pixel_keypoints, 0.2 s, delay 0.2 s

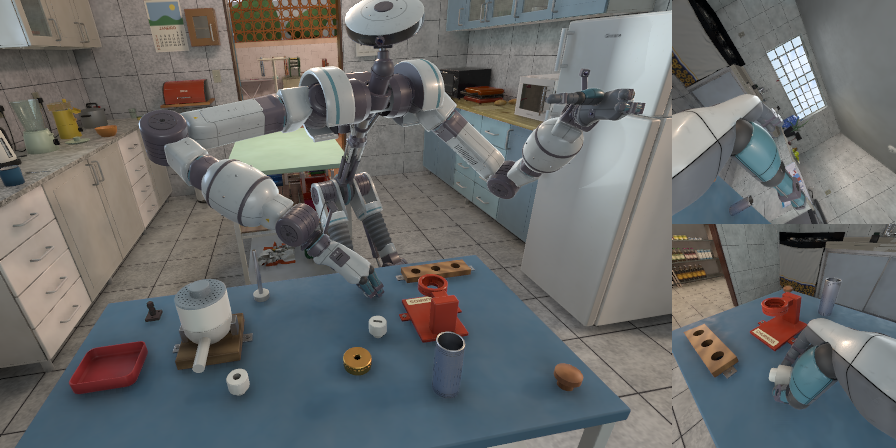R 89 164 934, 45 63 64, 59 33 -74, 18, tips 21 30 153, 23 82 154, 9 54 87. L 537 -268 777, -87 10 -49, -50 -28 82, 119, tips 21 13 152, 30 -130 154, 6 -130 154. Camera 1388, -5 -90 -44

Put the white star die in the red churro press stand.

R527533513531584493537590505t503528492i504473491m500500494 L775318500
